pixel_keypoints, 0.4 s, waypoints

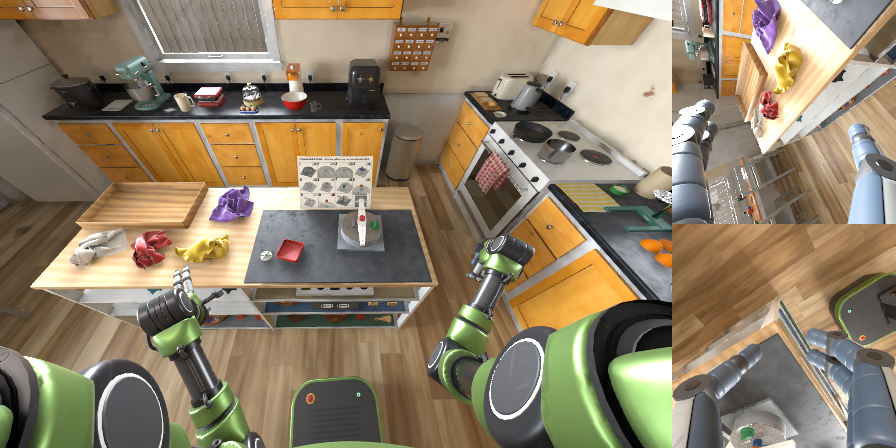R 509 165 827, 0 63 77, -44 70 -57, 44, tips 0 -31 145, 12 30 147, -12 30 147. L -431 207 686, -46 -17 87, 31 89 34, 126, tips 0 75 145, 12 -74 147, -12 -74 147. Base. Head -4 51. Camera 989, 0 -63 -78

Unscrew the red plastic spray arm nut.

R653539500637555500635576500t500500500i500500500m500500500 L355629499371626499346570499 B512444618
